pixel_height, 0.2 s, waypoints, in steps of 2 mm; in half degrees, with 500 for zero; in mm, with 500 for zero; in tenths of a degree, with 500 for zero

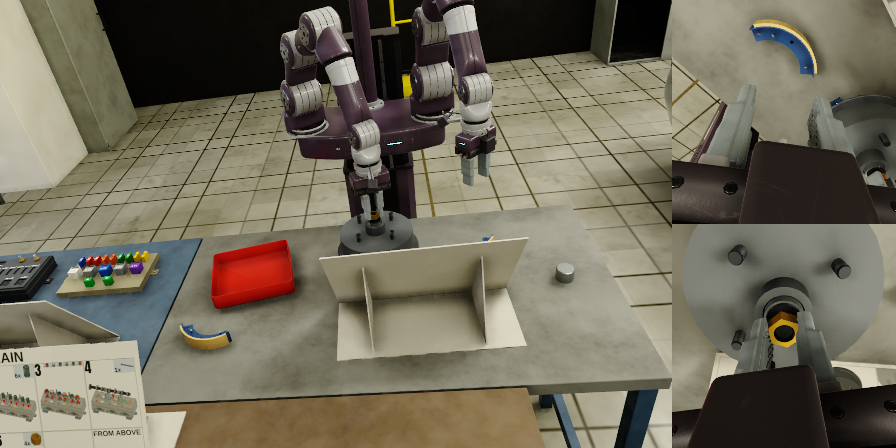R -10 750 1172, 0 100 0, 97 0 25, 23. L 255 671 1159, 1 100 0, -79 1 -61, 46. Base. Camera 1773, -8 55 83, 99 15 0

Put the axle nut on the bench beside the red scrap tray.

R373211512500500500477 L475175551 B500500500
